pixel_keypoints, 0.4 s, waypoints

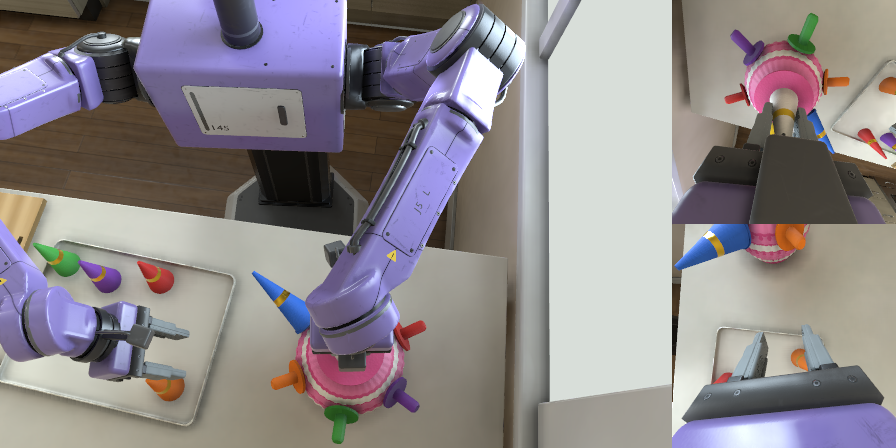R -240 195 764, 53 37 76, 5 89 -46, 49. L 20 164 699, 2 39 92, -100 2 1, 33. Base. Camera 927, -1 -38 -93

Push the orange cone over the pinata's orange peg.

R270697470320680493321750497 L513648499498667503529683495 B500500500
